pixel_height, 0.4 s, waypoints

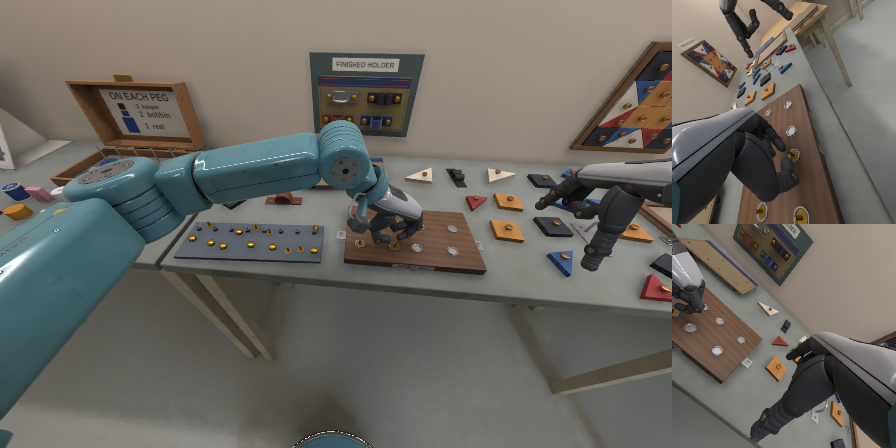R 342 246 229, 0 100 0, 9 0 100, 72, tips 15 -12 123, 16 105 124, 6 44 75. L 113 346 291, 0 100 0, -97 0 -25, 4, tips 17 -33 106, 18 -61 108, 6 -44 74. Base. Head 5 46. Camera 378, 0 72 70, 100 0 0

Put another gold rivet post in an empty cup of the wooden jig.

R563228133500500500499t500500500i500500500m500500500 L313228037500477500499t500500500i500500500m500500500 B500500500
